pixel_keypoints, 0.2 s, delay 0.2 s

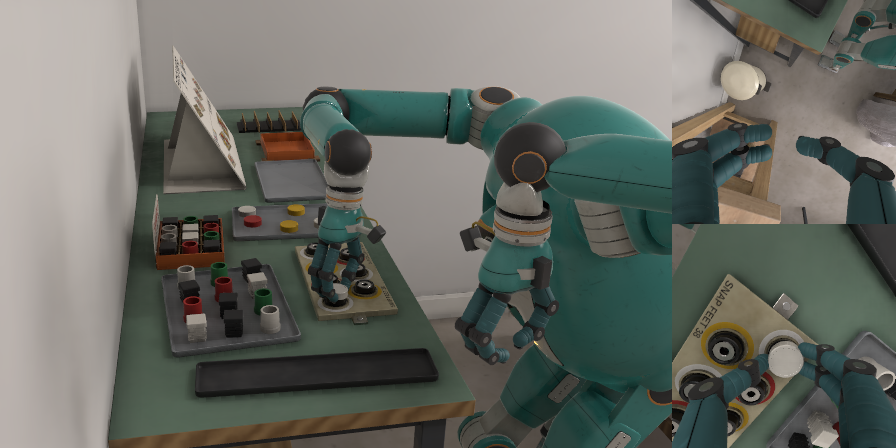R 2 107 1281, -8 94 32, -60 22 -77, 28, tips 0 -22 144, 12 23 146, -12 22 146. L 196 147 876, -1 92 40, 85 -20 49, 22, tips 0 20 129, 12 -19 131, -12 -19 131. Base. Camera 651, 2 -92 -40

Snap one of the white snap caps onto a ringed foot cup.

R503501497506594498494604508t500518493i500483495m500485495 L680549500683680501653697499t500500501i500500500m500500500 B500500500
